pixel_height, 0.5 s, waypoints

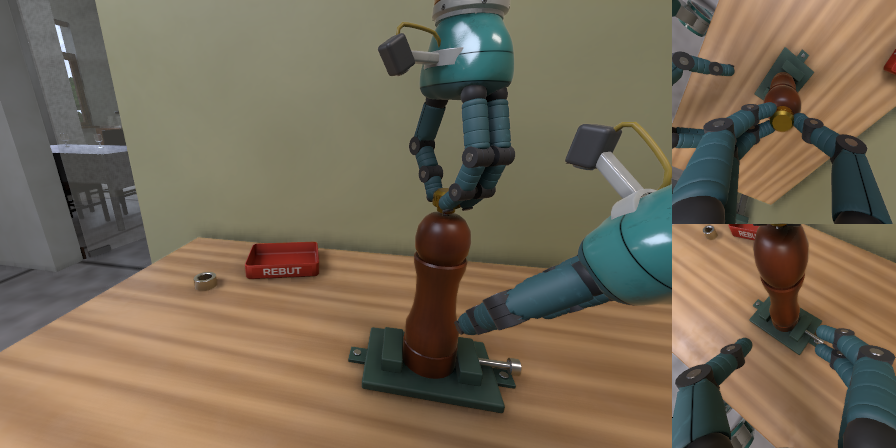R 149 151 223, -28 75 60, 90 0 43, 71, tips 0 -45 146, 12 43 147, -12 43 147. L 111 71 305, -1 100 0, -37 0 93, 17, tips 0 18 145, 12 -16 146, -12 -17 147. Base. Head 20 19. Camera 294, 0 33 94, 100 0 0

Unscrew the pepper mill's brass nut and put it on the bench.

R513307141500500500501t500500500i500500500m500500500 L445188224501372500484t500477488i500518492m500520491 B500500500
